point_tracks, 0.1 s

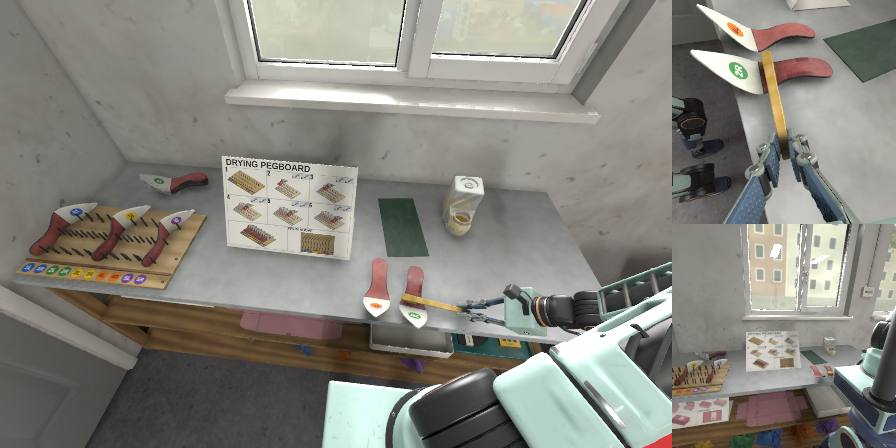R 358 240 759, -53 25 81, 25 -87 42, 13. Base. Head 6 49. Camera 762, 0 -66 -75
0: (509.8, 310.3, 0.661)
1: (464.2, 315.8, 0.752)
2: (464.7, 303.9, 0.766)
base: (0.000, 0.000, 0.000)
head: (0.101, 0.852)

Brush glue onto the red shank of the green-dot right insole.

0: (524.0, 313.8, 0.655)
1: (476.4, 318.1, 0.747)
2: (476.7, 307.6, 0.759)
head: (0.098, 0.850)
